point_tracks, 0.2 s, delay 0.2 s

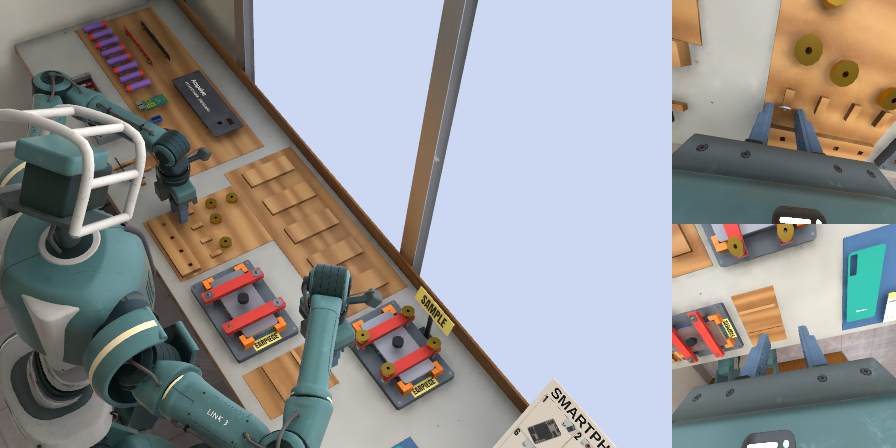R -21 232 1597, -5 64 76, 54 66 -52, 40. L -358 -26 2006, -6 64 76, 55 66 -51, 30. Base. Camera 1545, 5 -64 -77
0: (326.4, 313.1, 1.505)
1: (315.0, 338.2, 1.612)
2: (332.6, 362.7, 1.581)
10: (174.2, 175.7, 1.914)
11: (183.5, 218.7, 1.993)
12: (173.5, 204.4, 2.019)
base: (0.000, 0.000, 0.000)

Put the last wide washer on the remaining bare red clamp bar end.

0: (326.4, 313.0, 1.505)
1: (315.0, 338.1, 1.612)
2: (332.6, 362.6, 1.581)
10: (174.0, 175.7, 1.914)
11: (182.1, 216.8, 1.996)
12: (174.7, 206.3, 2.015)
